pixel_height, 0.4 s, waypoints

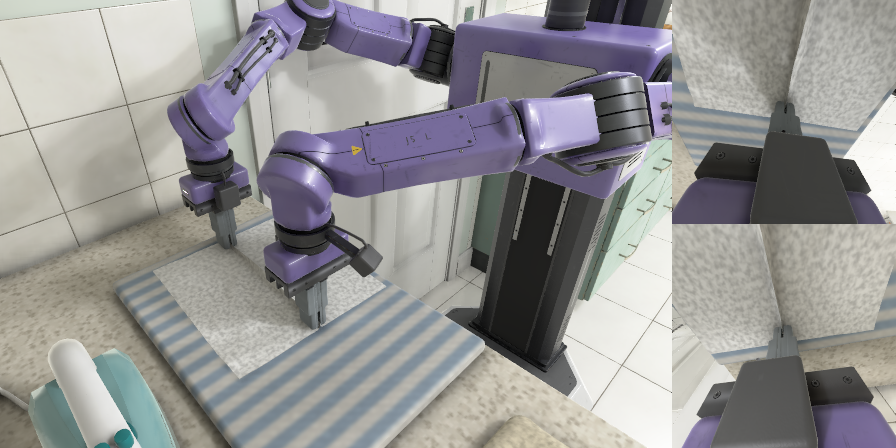R -196 426 612, 0 100 0, -76 0 -65, 2. L -44 426 431, 0 100 0, 76 0 65, 2. Camera 459, -2 55 84, 100 3 0

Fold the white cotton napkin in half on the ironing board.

R221213098495499505498 L317290096496499505503
